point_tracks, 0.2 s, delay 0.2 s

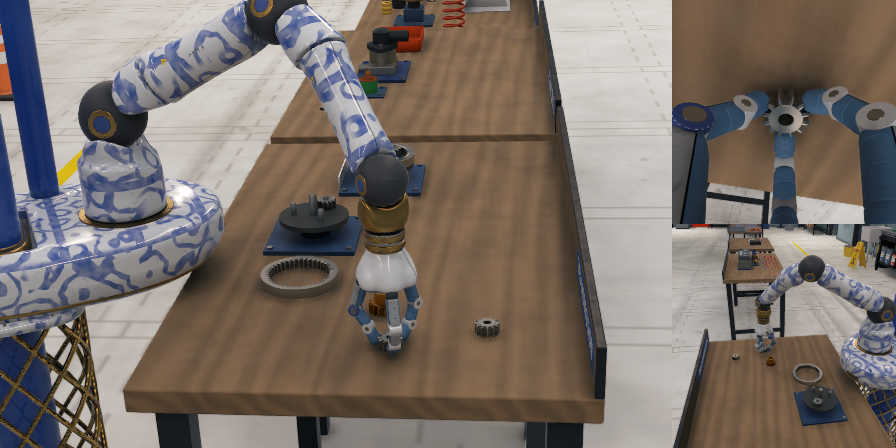R 80 170 1676, 6 92 39, 93 9 -36, 31, tips 0 -21 147, 21 13 147, -21 12 147. Base. Camera 821, -6 -92 -38
0: (384.9, 263.6, 1.630)
1: (372.3, 334.1, 1.685)
2: (404.2, 338.5, 1.667)
3: (0.000, -0.021, 0.147)
4: (0.021, 0.013, 0.147)
5: (-0.021, 0.012, 0.147)
base: (0.000, 0.000, 0.000)

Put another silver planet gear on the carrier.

0: (379.8, 241.2, 1.632)
1: (372.7, 313.1, 1.684)
2: (393.6, 315.7, 1.672)
3: (0.000, 0.000, 0.137)
4: (-0.001, 0.000, 0.134)
5: (0.003, -0.003, 0.133)
